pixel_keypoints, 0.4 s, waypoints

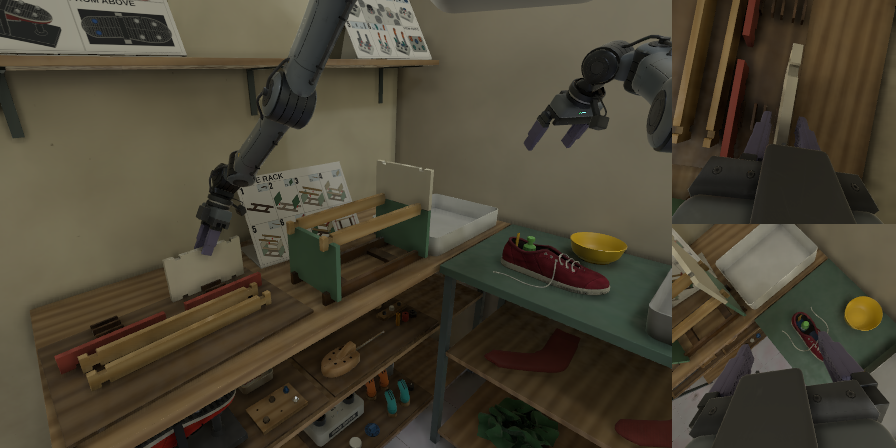R 518 -199 897, -8 57 82, 98 -10 16, 94. L -370 69 1034, -32 95 1, -69 -24 68, 36. Base. Camera 565, -3 -93 -37

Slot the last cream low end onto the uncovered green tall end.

R741315500 L381475500366534489369536513 B500500500
